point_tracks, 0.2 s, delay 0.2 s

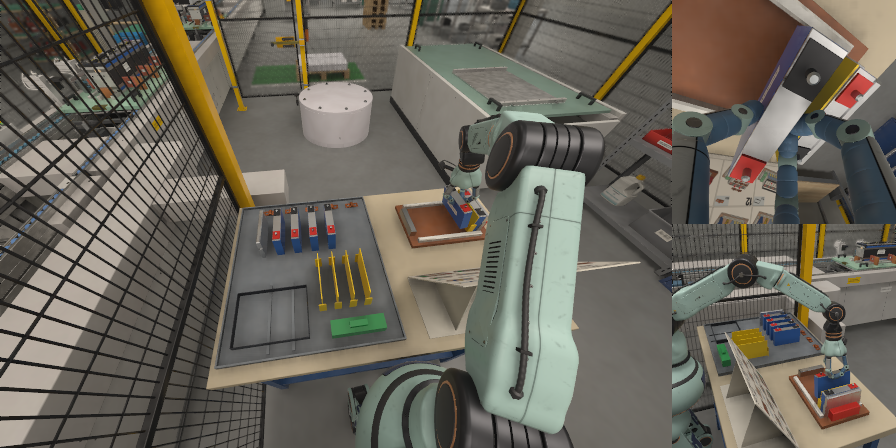R 454 -92 818, 25 59 76, 96 -27 -11, 17, tips 0 -28 147, 7 8 142, -7 8 142. Base. Camera 705, 0 -63 -77
0: (465.7, 172.8, 0.726)
1: (454.2, 199.4, 0.820)
2: (464.6, 196.5, 0.816)
3: (0.000, -0.028, 0.147)
4: (0.007, 0.008, 0.142)
5: (-0.007, 0.008, 0.142)
base: (0.000, 0.000, 0.000)

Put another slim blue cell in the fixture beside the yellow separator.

0: (465.1, 177.7, 0.737)
1: (455.6, 202.2, 0.832)
2: (461.8, 200.6, 0.829)
3: (0.000, 0.010, 0.124)
4: (0.005, -0.016, 0.132)
5: (-0.004, -0.017, 0.132)
